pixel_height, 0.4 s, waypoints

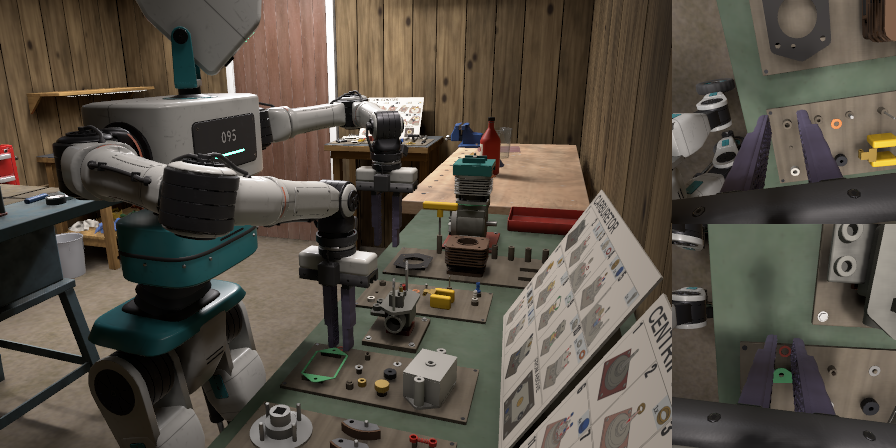R -5 468 868, 1 100 -1, 90 -1 -44, 17. L 104 384 1180, 0 100 0, 93 0 -36, 30. Base. Camera 480, -1 28 96, 100 3 0

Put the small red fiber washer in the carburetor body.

R315335011501505501501 L386239096 B500500500
